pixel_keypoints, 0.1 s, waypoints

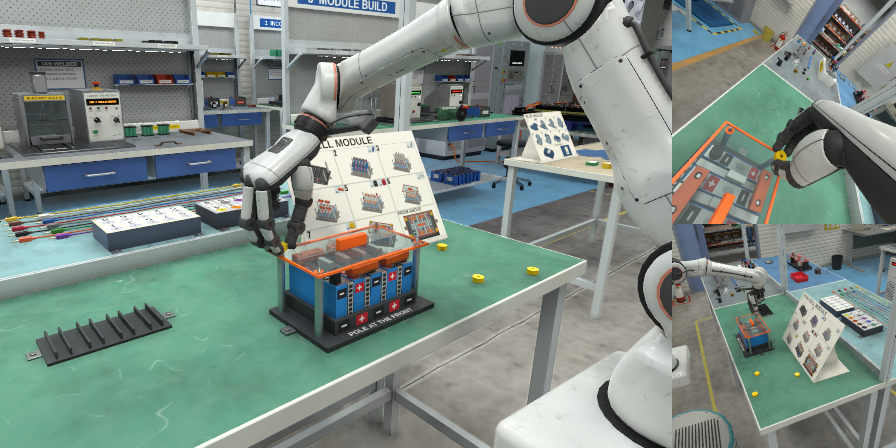R -97 30 877, -1 95 30, -79 18 -58, 13, tips 22 48 176, 35 81 178, 9 84 178, -14 57 87, -30 57 78. Base. Camera 438, 1 -95 -30

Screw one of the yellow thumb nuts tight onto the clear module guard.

R443424500449522494439525507t502528489i497486495m499485494r499501497l500501498 B499499500
